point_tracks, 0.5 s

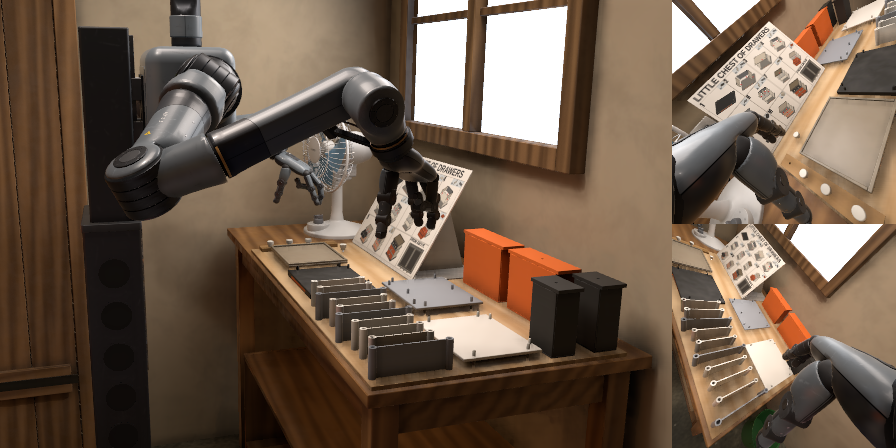R 109 1 1160, -1 98 20, 66 -15 74, 96, tips 17 -13 122, 29 106 124, 6 107 125, -13 40 67. L -108 -68 2031, 1 98 20, -98 -4 21, 96, tips 17 13 122, 29 -106 123, 6 -107 125, -13 -40 67. Base. Camera 1262, 1 -98 -21
0: (405.3, 148.5, 1.136)
1: (380.9, 229.5, 1.117)
2: (423.9, 218.8, 1.202)
3: (0.017, -0.013, 0.122)
4: (0.029, 0.106, 0.124)
5: (0.006, 0.107, 0.125)
6: (-0.013, 0.040, 0.067)
10: (295.7, 155.7, 2.007)
11: (276.4, 198.1, 2.043)
12: (316.7, 199.3, 2.019)
13: (0.017, 0.013, 0.122)
14: (0.029, -0.106, 0.123)
15: (0.006, -0.107, 0.125)
16: (-0.013, -0.040, 0.067)
base: (0.000, 0.000, 0.000)

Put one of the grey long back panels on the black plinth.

0: (394.8, 173.1, 1.194)
1: (384.9, 250.1, 1.183)
2: (400.3, 238.1, 1.260)
3: (0.017, 0.002, 0.124)
4: (0.027, 0.083, 0.125)
5: (0.006, 0.083, 0.125)
6: (-0.013, 0.040, 0.068)
10: (295.7, 155.7, 2.007)
11: (276.5, 198.1, 2.043)
12: (316.7, 199.3, 2.019)
